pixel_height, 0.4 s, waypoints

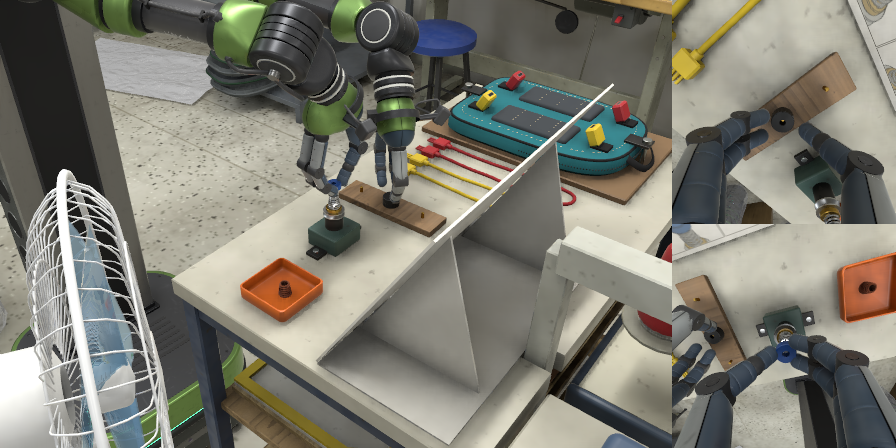R -8 537 838, 0 100 0, -76 0 -65, 11, tips 0 -15 145, 12 13 146, -12 13 146. L 82 598 916, 0 100 0, 15 0 -99, 30, tips 0 24 145, 12 -23 147, -12 -23 146. Base. Camera 647, -1 59 81, 100 1 0

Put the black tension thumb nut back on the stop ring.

R334186099500500500489t500508497i500490496m500493497 L391194031500500500503t500502501i500499501m500499501 B500500500
